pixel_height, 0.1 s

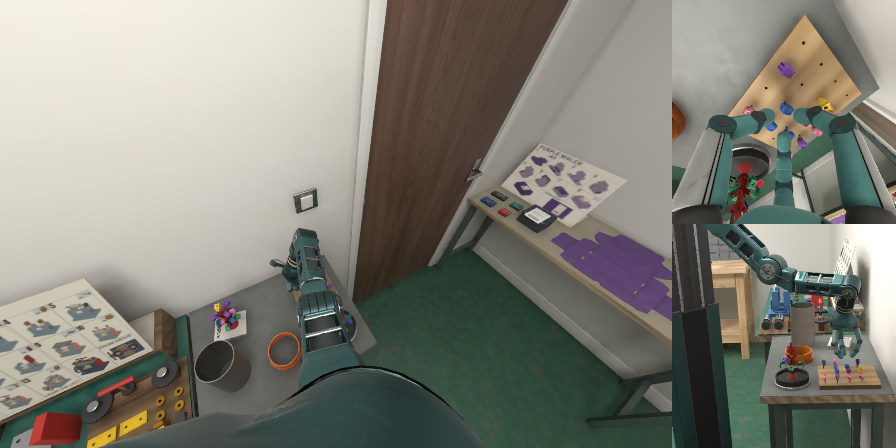R -121 796 433, 13 99 11, 75 -16 64, 27, tips 0 -21 152, 19 11 153, -19 11 153. Base. Head 20 47. Camera 880, 0 73 68, 100 0 0

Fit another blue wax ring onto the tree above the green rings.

R303283075501498499499t500501500i500500500m500500501 B500500500 E501501
